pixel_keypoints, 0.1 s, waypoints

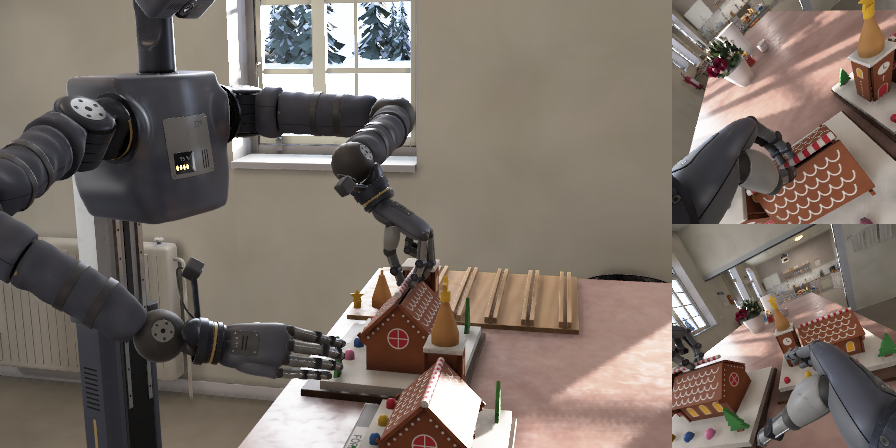R -45 185 1280, 58 27 77, 81 -9 -58, 96, tips 15 -12 123, 21 106 124, 4 106 125, -13 107 122, -28 104 102. L 124 94 1471, 1 98 18, -95 -5 31, 6, tips 16 -35 124, 24 -56 126, 6 -55 126, -10 -43 56, -22 -42 51. Base. Camera 1480, -2 -98 -22

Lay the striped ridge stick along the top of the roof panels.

R417661500i500500500r500500500 L571484501566585501577587502t501485495i498508497m499508496r500500500l501501501 B500500501
